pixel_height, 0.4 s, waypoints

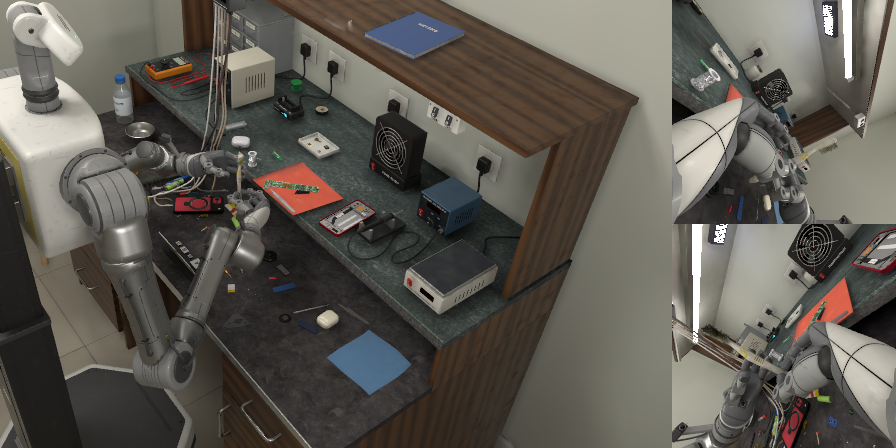R -164 1127 1473, -62 0 78, 78 8 62, 0, tips 18 41 122, 20 62 123, 7 48 67, -11 47 60. L -184 1080 1505, 62 -16 -77, -78 -3 -62, 26, tips 15 -29 134, 25 -72 136, 6 -72 136, -12 -73 132. Base. Camera 1341, 5 63 77, 100 -9 0

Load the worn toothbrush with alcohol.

R238192214t500509497i501492496m500500500r500499500 L238175266501500499500t500500500i500500500m500500500r500500500 B500500500
